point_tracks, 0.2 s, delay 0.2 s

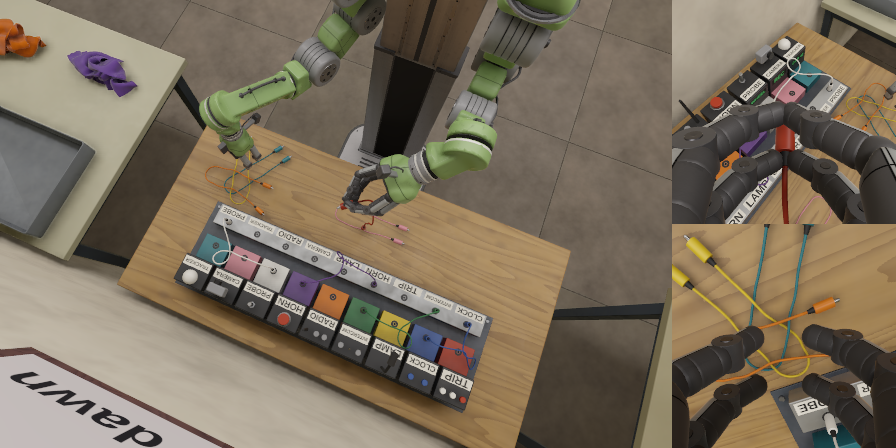R -272 -204 1160, 1 25 97, 73 66 -17, 23, tips 18 -20 147, 18 20 147, -18 20 146, -18 -20 147. L 37 -48 802, -76 34 56, -25 -94 24, 0, tips 18 4 145, 18 -5 145, -18 -8 147, -18 10 147. Base. Camera 1237, 0 -25 -97
0: (233.9, 136.2, 1.043)
1: (239.3, 150.3, 1.163)
2: (249.2, 159.5, 1.156)
3: (0.018, -0.020, 0.147)
4: (0.018, 0.020, 0.147)
5: (-0.018, 0.020, 0.146)
6: (-0.018, -0.020, 0.147)
10: (402.1, 176.5, 0.736)
11: (351.5, 195.6, 0.805)
12: (353.9, 204.5, 0.800)
13: (0.018, 0.004, 0.145)
14: (0.018, -0.005, 0.145)
15: (-0.018, -0.008, 0.147)
16: (-0.018, 0.010, 0.147)
base: (0.000, 0.000, 0.000)

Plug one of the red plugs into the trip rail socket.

0: (233.9, 136.1, 1.043)
1: (239.3, 150.3, 1.163)
2: (249.2, 159.5, 1.156)
10: (408.1, 170.8, 0.701)
11: (355.1, 194.8, 0.768)
12: (358.4, 203.9, 0.763)
13: (0.018, -0.019, 0.130)
14: (0.018, 0.030, 0.121)
15: (-0.018, 0.031, 0.120)
16: (-0.018, -0.030, 0.120)
